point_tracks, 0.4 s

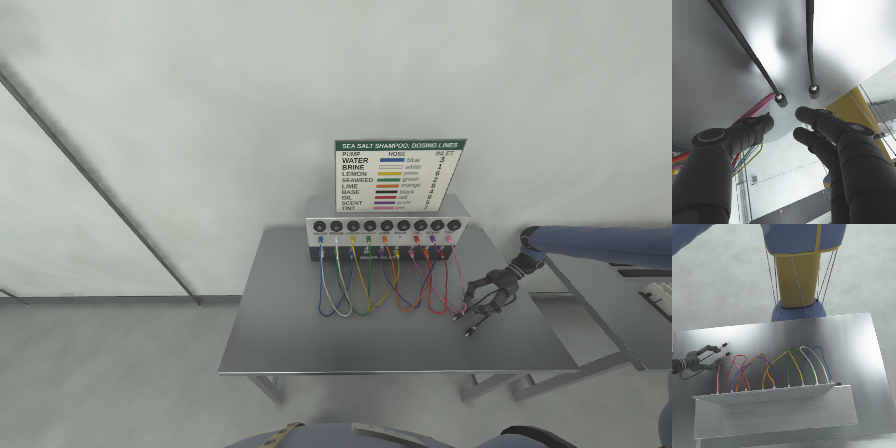R 536 311 874, -71 68 16, 21 42 -88, 26, tips 0 -25 176, 15 24 178, -15 24 178. Base. Camera 1745, -1 -73 -68
0: (497.9, 283.1, 0.855)
1: (468.1, 298.5, 0.894)
2: (477.0, 307.2, 0.853)
3: (0.000, -0.025, 0.176)
4: (0.015, 0.024, 0.178)
5: (-0.015, 0.024, 0.178)
base: (0.000, 0.000, 0.000)

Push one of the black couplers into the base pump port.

0: (497.2, 284.3, 0.872)
1: (468.0, 299.4, 0.911)
2: (476.7, 308.0, 0.870)
3: (0.000, -0.025, 0.177)
4: (0.015, 0.023, 0.178)
